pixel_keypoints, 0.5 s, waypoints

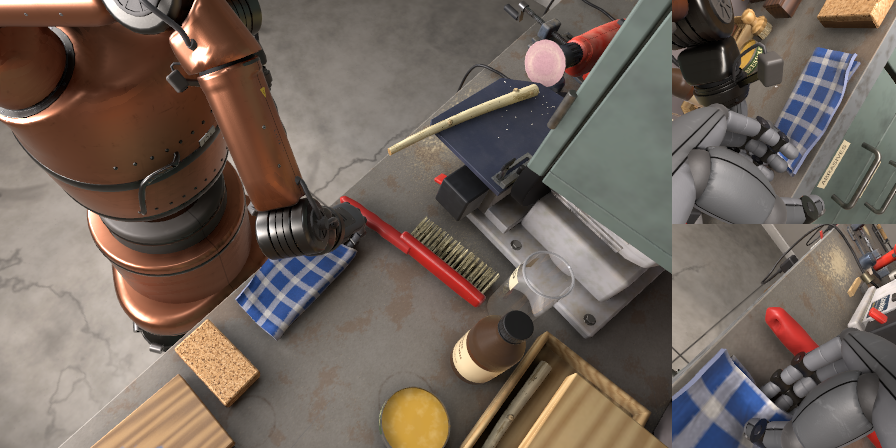R 2 24 823, -6 48 88, 70 -61 38, 14, tips 13 17 104, 18 45 106, 3 43 106, -11 43 102. L -111 -88 764, -8 46 89, -51 -78 36, 32, tips 13 -17 104, 18 -62 105, 3 -61 105, -11 -62 102. Camera 1630, 6 -47 -88

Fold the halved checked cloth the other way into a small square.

R497462459494520474502508466t500510499i499492499m501493499r500495500 L422334500419395499434430501t500500500i500500500m500500500r500500500
